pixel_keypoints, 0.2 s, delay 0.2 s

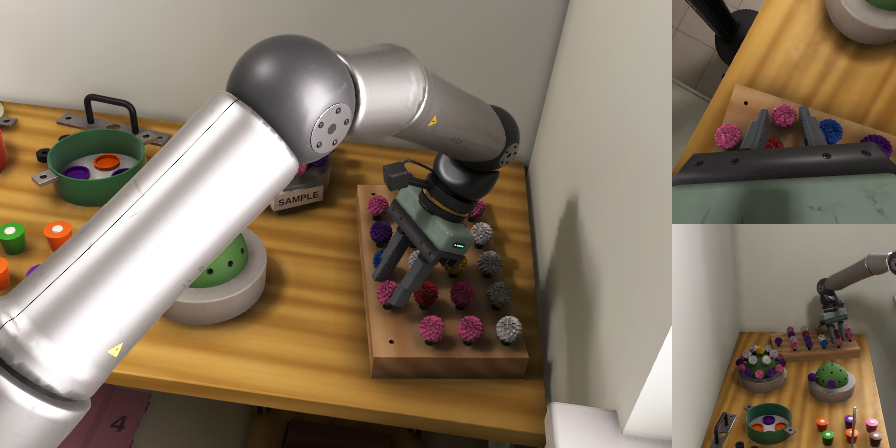R 71 78 966, -46 80 39, -42 -58 70, 38. Camera 736, 4 -78 -62

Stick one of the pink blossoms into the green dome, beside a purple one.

R600485505560612511545582498
